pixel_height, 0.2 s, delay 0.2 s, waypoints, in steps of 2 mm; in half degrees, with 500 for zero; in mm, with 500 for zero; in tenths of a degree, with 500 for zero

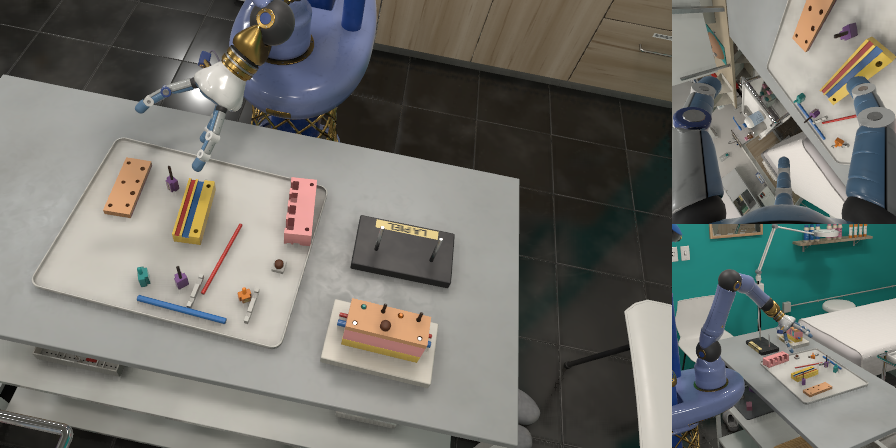R -197 785 691, -60 67 -44, 80 55 -25, 142, tips 0 -82 147, 71 41 147, -71 41 147. Base. Camera 1805, 8 83 55, 100 -9 0

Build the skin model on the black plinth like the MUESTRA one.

R183135511500502500500t500502500i498499500m502499500
